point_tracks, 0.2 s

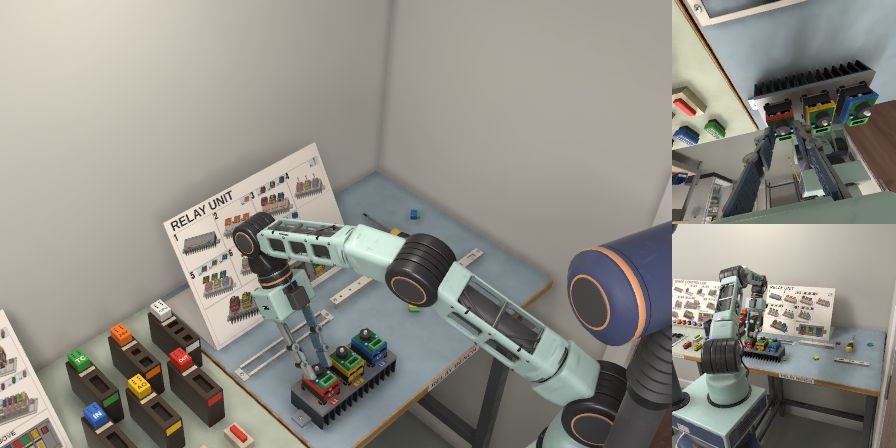R -40 267 1625, 38 88 27, 67 -47 57, 34. Base. Camera 1382, 4 -76 -65
0: (289.8, 308.2, 1.592)
1: (304.6, 369.5, 1.609)
2: (323.9, 353.7, 1.640)
base: (0.000, 0.000, 0.000)

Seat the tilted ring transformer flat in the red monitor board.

0: (289.5, 303.9, 1.584)
1: (304.3, 365.6, 1.601)
2: (323.9, 349.7, 1.633)
